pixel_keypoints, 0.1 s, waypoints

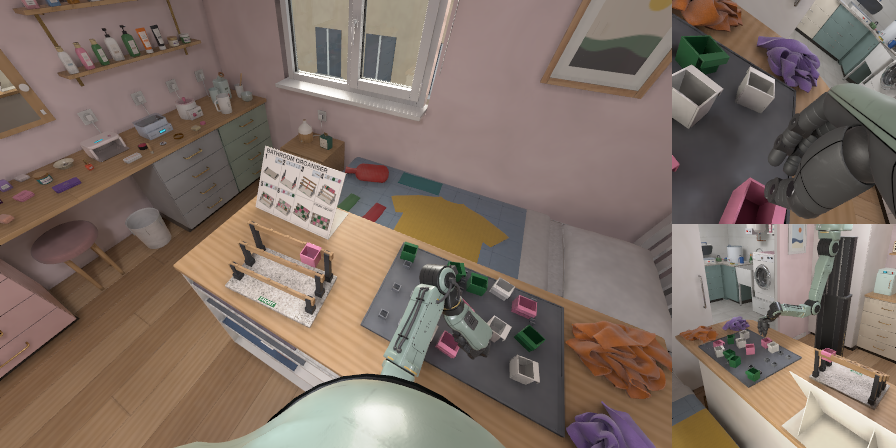R 377 347 780, 6 72 69, 74 42 -51, 14, tips 20 40 149, 31 72 150, 8 73 149, -13 48 79. Base. Camera 904, 0 -69 -73

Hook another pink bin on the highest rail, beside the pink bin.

R633652532619674525626683532t500501500i500499500r500500500
